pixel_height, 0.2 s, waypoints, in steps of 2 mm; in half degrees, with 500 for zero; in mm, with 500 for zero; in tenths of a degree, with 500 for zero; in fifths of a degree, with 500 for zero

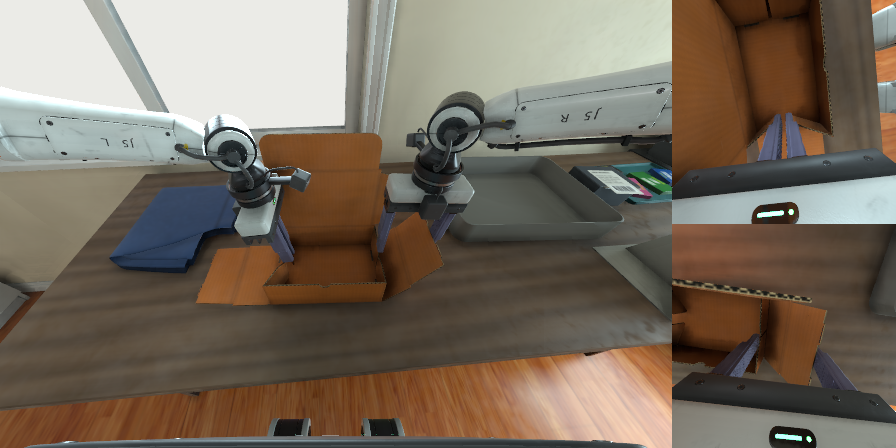R 146 381 295, -4 100 0, 100 4 2, 91. L -107 404 289, 14 99 1, 1 0 -100, 8. Base. Head 0 47. Camera 1277, 0 73 68, 100 0 0

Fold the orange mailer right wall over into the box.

R406246445500500515502 L286254435500500500501 B500500500 E499499
